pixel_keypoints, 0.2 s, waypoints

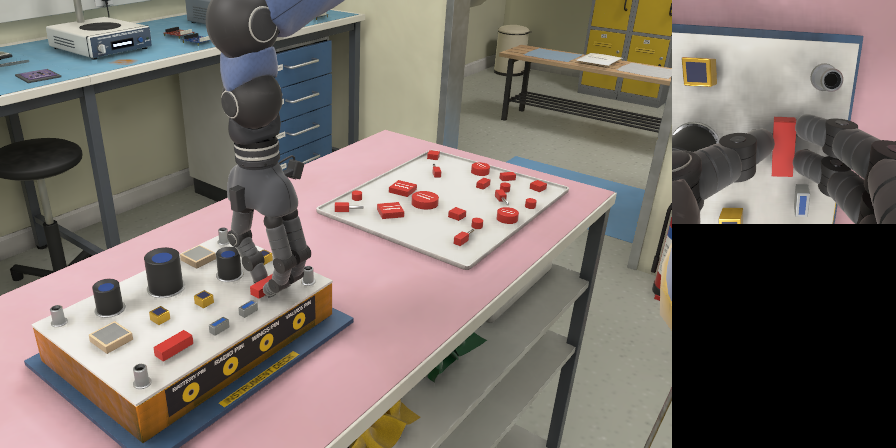R -99 74 974, 3 89 45, 76 27 -60, 15, tips 0 -19 177, 15 18 178, -15 18 178. Base. Camera 616, 0 -89 -46

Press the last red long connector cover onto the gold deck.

R425464500423569502441581499t500497499i500502500m500503499
